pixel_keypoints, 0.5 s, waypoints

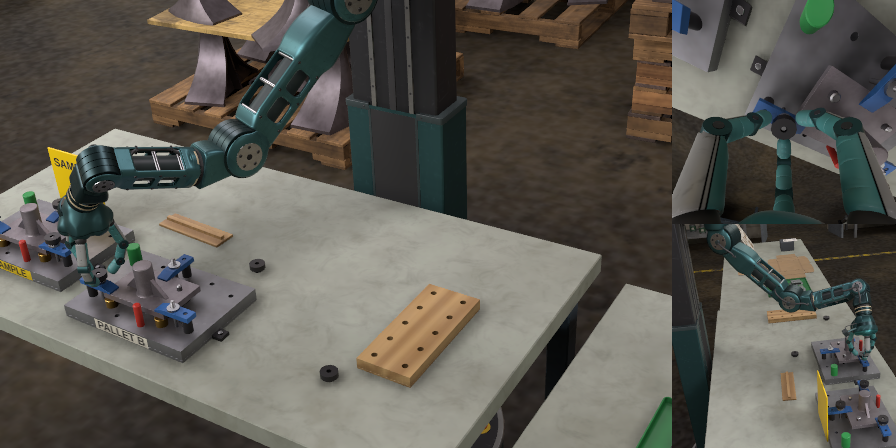R -438 86 1834, 8 85 53, 82 24 -52, 35, tips 0 -26 152, 22 13 152, -23 13 152. Base. Camera 1080, -8 -85 -52

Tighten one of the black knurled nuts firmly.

R250486500255564499272574501t500504500i497498501m504498500 B500500500
